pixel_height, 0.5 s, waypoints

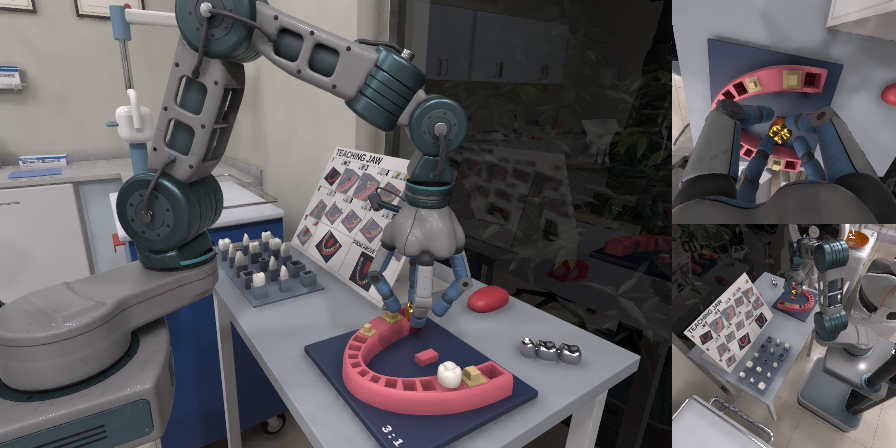R 120 289 532, -1 100 7, 99 2 -11, 44, tips 0 -31 157, 16 0 157, 0 32 158, -29 0 159. Base. Camera 383, 0 30 96, 100 0 0

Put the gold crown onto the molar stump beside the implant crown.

R470332099500450500499t500500500i494500497m500500500r506500498 B500500500
